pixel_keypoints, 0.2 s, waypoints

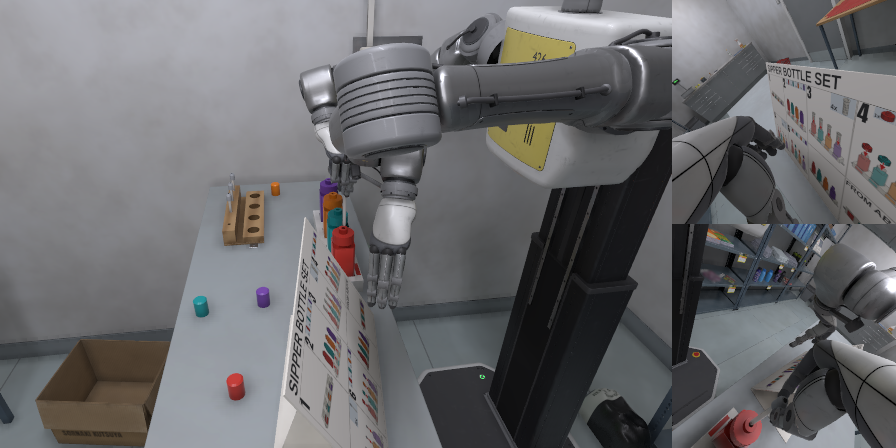R 18 -81 977, -1 86 51, 40 47 -79, 3, tips 16 38 134, 17 65 135, 7 48 70, -11 45 62. L 82 99 788, 0 86 51, 21 -50 84, 104, tips 9 10 133, 25 -112 135, 6 -113 135, -11 -113 131. Base. Camera 696, 1 -86 -51

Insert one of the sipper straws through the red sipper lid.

R507374503505447500508451506t499507498i501493498m500500500r500500500 L548495499t500500500m500500500r500500500 B500500500
